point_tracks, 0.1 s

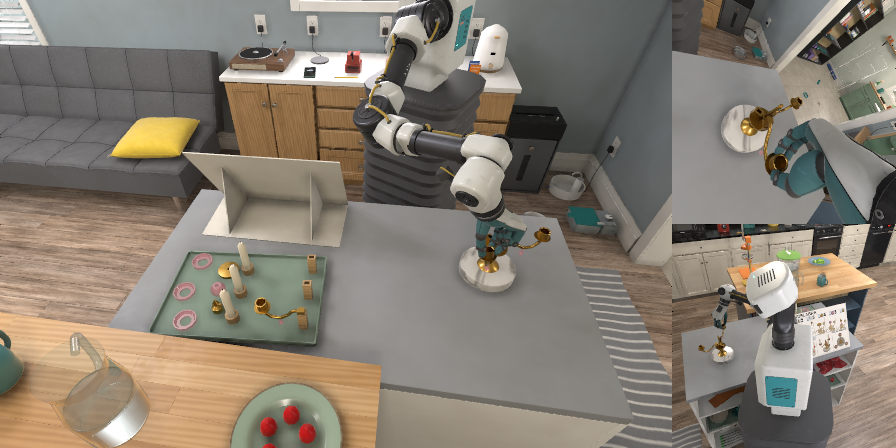R 338 56 843, 1 84 55, 88 -26 39, 19, tips 16 28 124, 25 63 126, 6 62 125, -10 43 56, -22 42 51. Base. Camera 798, -3 -74 -68
0: (500.9, 201.2, 0.778)
1: (482.0, 251.1, 0.836)
2: (495.0, 245.9, 0.851)
3: (0.016, 0.028, 0.124)
4: (0.025, 0.063, 0.126)
5: (0.006, 0.062, 0.125)
6: (-0.010, 0.043, 0.056)
7: (-0.022, 0.042, 0.051)
base: (0.000, 0.000, 0.000)

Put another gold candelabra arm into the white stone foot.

0: (498.8, 200.0, 0.780)
1: (482.6, 248.8, 0.841)
2: (490.6, 245.7, 0.851)
3: (0.017, 0.045, 0.119)
4: (0.023, 0.052, 0.122)
5: (0.006, 0.057, 0.123)
6: (-0.011, 0.043, 0.055)
7: (-0.021, 0.041, 0.051)
